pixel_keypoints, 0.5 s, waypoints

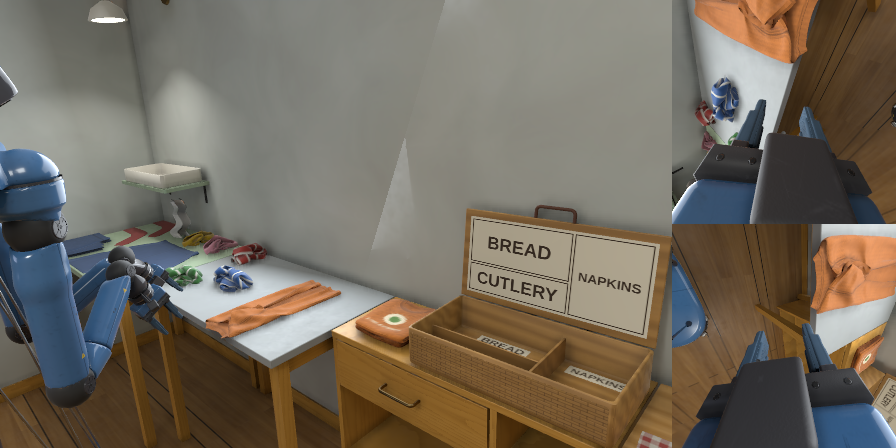R -494 294 1430, 40 71 58, 53 -70 49, 50. L -545 241 1602, 49 61 62, -46 79 -41, 50. Base. Camera 1547, -7 -96 -27

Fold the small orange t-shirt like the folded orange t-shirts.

R335665521366685545372651526 L311642485343664495349634479 B500500500
